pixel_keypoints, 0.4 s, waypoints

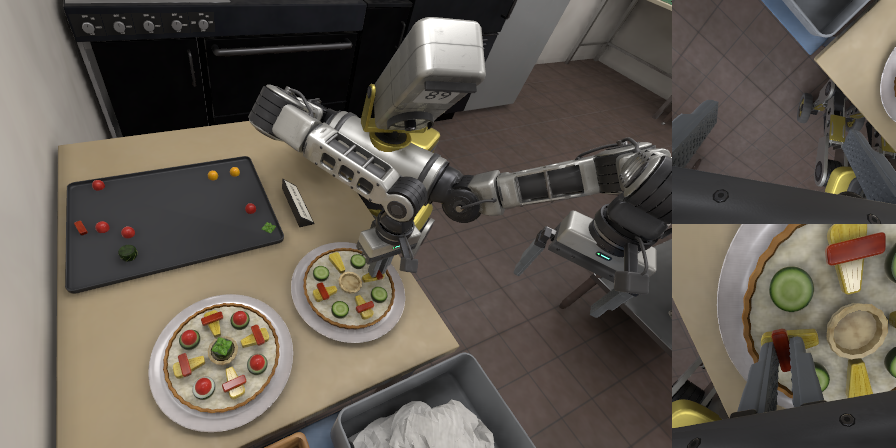R 88 95 779, -14 66 74, -89 25 -39, 12. L 346 98 573, -14 66 74, -83 -48 27, 110. Base. Camera 675, 14 -66 -74

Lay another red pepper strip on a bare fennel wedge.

R554512503549562506531572499 L773520500 B500500500
